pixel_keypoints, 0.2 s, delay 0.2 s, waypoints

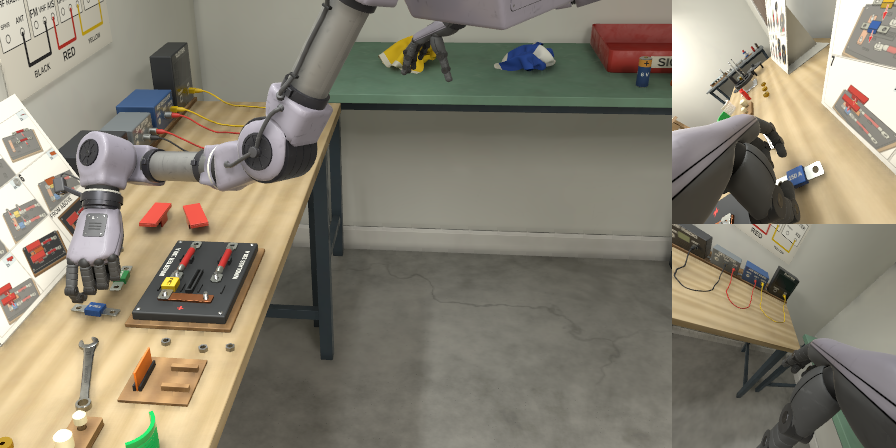R 216 -359 1863, 3 89 46, -78 -27 57, 96, tips 15 -12 123, 26 105 124, 5 106 125, -16 106 122, -40 102 103. L -391 113 1267, 2 89 46, 7 -46 88, 18, tips 15 -24 108, 23 -69 110, 5 -44 74, -11 -40 66, -27 -38 59. Base. Camera 704, -3 -89 -46

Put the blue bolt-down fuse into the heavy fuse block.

R591198500610279500569268500 L246514504263601505255623502t500500500i499500499m500500499r500500500l500500499 B500500500
